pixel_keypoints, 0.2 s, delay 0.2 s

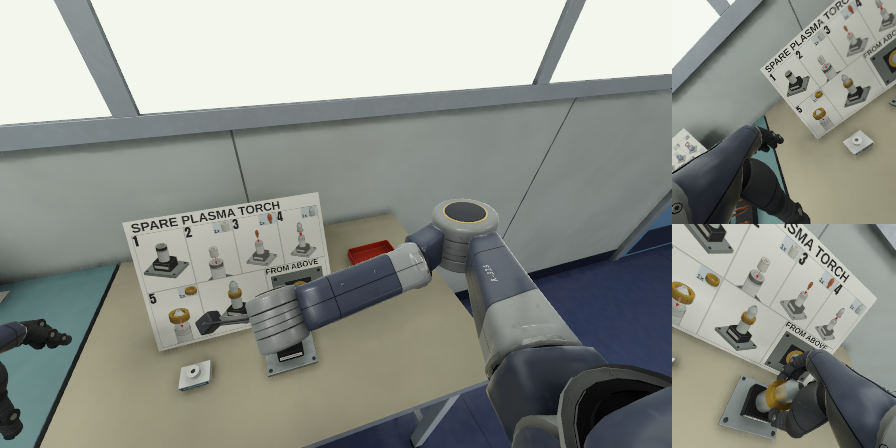R -103 210 552, -2 78 63, -11 -62 77, 36, tips 15 21 124, 24 72 125, 6 72 125, -11 42 56, -22 42 51. L -415 216 373, 0 78 62, 27 60 -75, 96, tips 15 12 123, 21 -106 124, 4 -106 125, -13 -107 122, -28 -104 102. Base. Camera 614, 0 -78 -63

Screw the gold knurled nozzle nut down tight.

R442597502442662519457642484t501516497i499493499m500494499r500500500l500500500 L136662500177801500224672500 B500500500
